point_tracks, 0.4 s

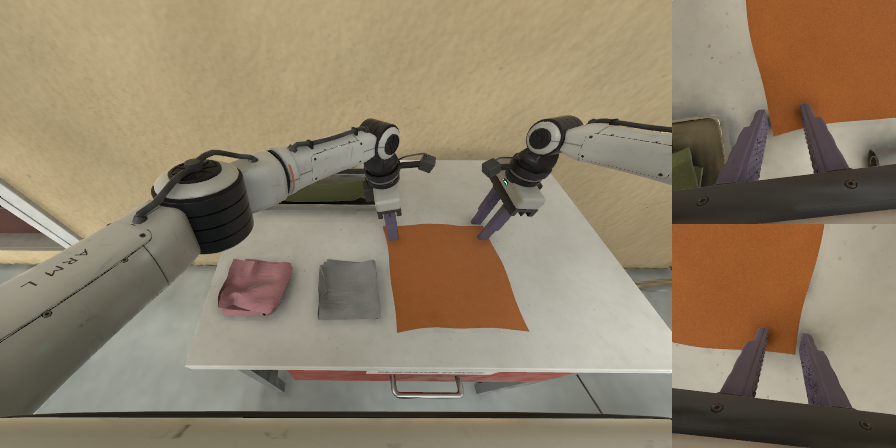R 364 9 648, -5 63 78, 1 -78 63, 38. L 140 10 645, 26 61 75, -1 78 -63, 39. Base. Head 0 52. Camera 1329, 0 -62 -79
0: (507.3, 192.3, 0.555)
1: (484.0, 236.0, 0.630)
2: (476.0, 217.9, 0.666)
10: (385.3, 193.5, 0.555)
11: (392.4, 236.4, 0.626)
12: (389.4, 217.9, 0.663)
base: (0.000, 0.000, 0.000)
head: (0.002, 0.907)

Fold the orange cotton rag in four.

0: (506.8, 194.2, 0.555)
1: (483.0, 235.8, 0.634)
2: (476.7, 221.4, 0.663)
10: (385.1, 195.1, 0.556)
11: (392.0, 236.0, 0.631)
12: (389.6, 221.3, 0.660)
head: (0.002, 0.908)
